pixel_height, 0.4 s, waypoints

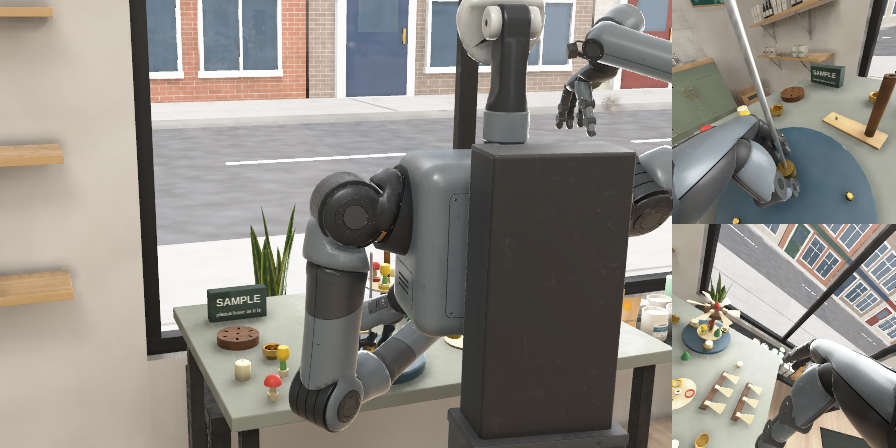R 483 216 1698, 0 100 0, -17 0 99, 96, tips 17 -13 122, 29 106 123, 6 107 125, -18 107 121. L 67 624 1561, 0 91 42, 100 0 0, 33, tips 17 -21 123, 26 -71 125, 6 -71 125, -13 -41 66. Base. Camera 670, 0 24 97, 100 -1 0

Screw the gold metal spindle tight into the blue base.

R577125454t500500500 L368342046500501500490t500496500i500506500m500506500r500501500 B500500500
